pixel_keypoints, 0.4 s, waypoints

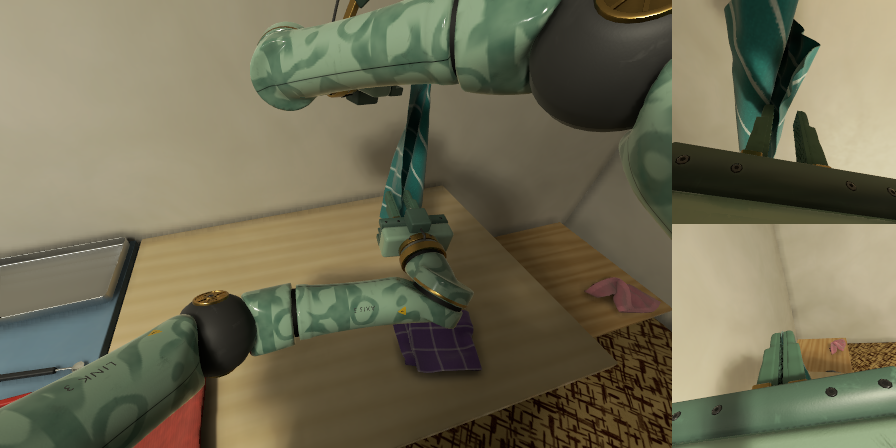R 121 -236 430, 85 -26 46, 52 57 -64, 2. L 118 -48 546, -11 -70 70, -99 7 -8, 24. Base. Head 0 42. Camera 1404, 0 -74 -67

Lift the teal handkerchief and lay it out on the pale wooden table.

R514265501576262497584266504 L573570564545498555567495554 B500500500
